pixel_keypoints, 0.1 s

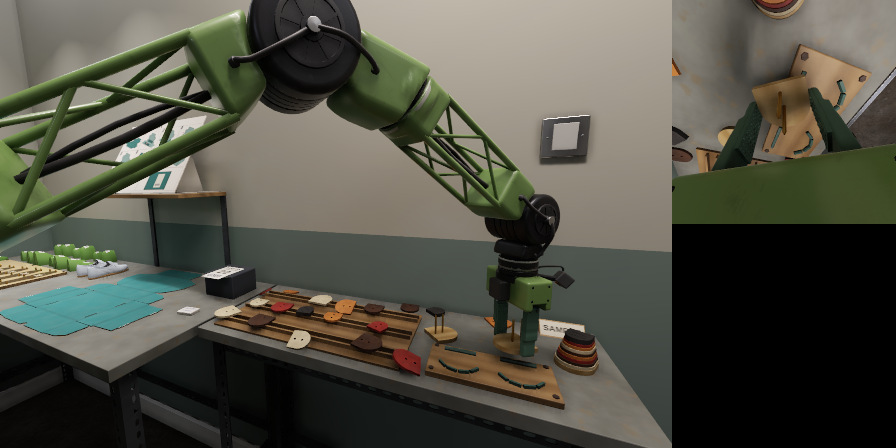R 338 227 575, 2 99 14, 13 14 -98, 61. Base. Camera 357, -2 -99 -14

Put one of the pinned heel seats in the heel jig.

R680587474659668461696694487 B500500500
